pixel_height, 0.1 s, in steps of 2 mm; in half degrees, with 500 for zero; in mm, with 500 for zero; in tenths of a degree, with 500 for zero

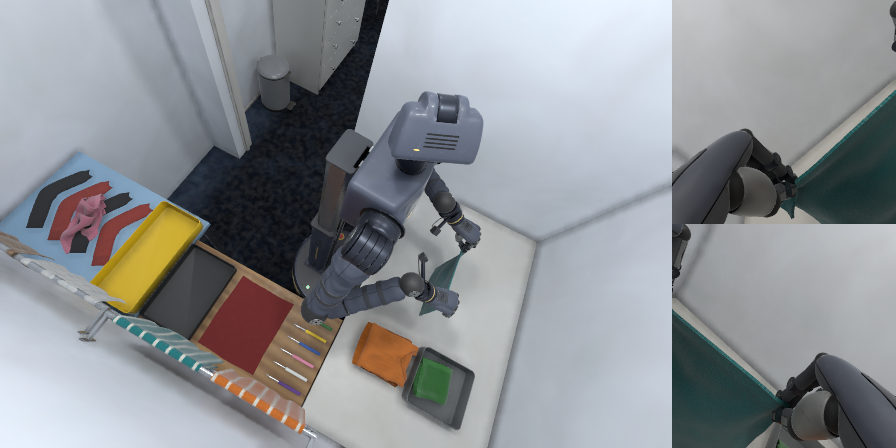R 497 1005 138, 36 93 -10, 90 -37 -25, 0, tips 15 43 124, 22 51 126, 6 50 125, -12 47 122, -27 49 109. L 598 1002 335, 30 93 -22, -76 37 54, 0, tips 15 -44 124, 23 -53 126, 5 -42 123, -13 -47 122, -28 -49 109. Base. Camera 2085, 11 92 38, 99 -12 0

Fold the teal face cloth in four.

R444302540500500500500t506544471i495472485m499487493r500500500l500500500 L463247542500500500500t507458472i495530484m501507495r500500500l500499500 B500500500
